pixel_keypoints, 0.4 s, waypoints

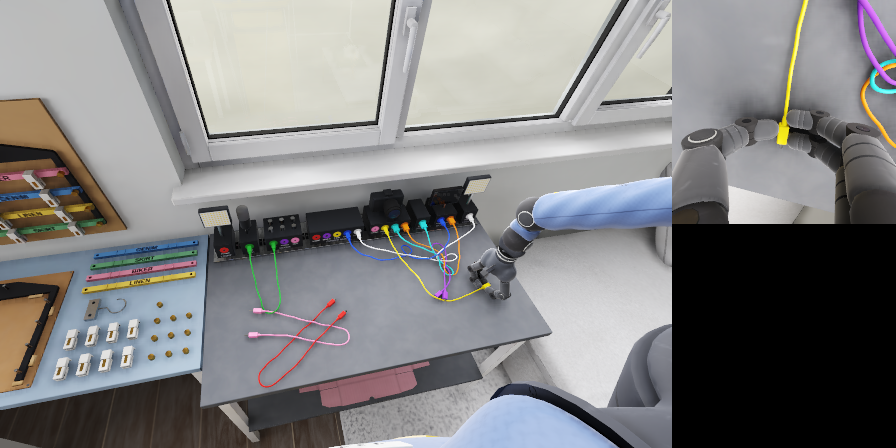R 502 215 1113, -3 67 74, -48 -66 58, 9, tips 0 -18 159, 15 12 161, -15 15 161. Base. Head -16 49. Camera 961, 3 -66 -75

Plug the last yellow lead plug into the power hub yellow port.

R659563500648596503644590498t500520487i500485491m500482490 B500500500
